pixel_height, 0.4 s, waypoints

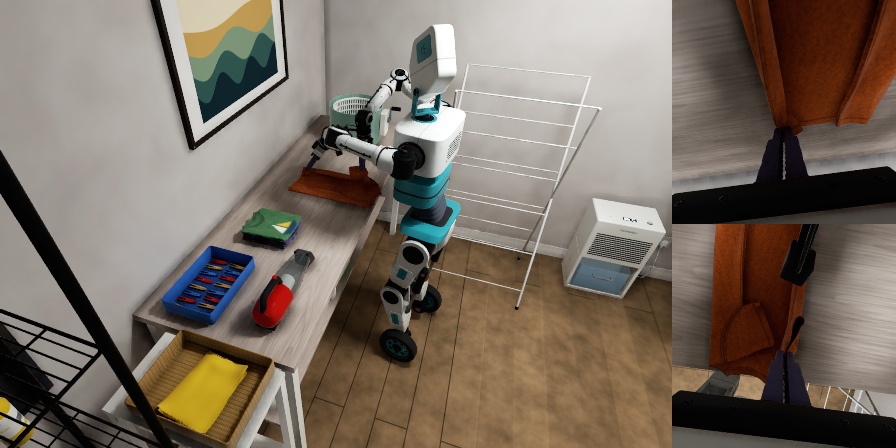R 123 1002 1696, 0 100 0, 34 0 94, 4. L -147 1062 1801, -50 85 18, -34 0 -94, 5. Base. Camera 1111, 0 62 78, 100 0 0

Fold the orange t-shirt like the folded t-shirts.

R359171106501500500496 L307167052500500500495 B500500500
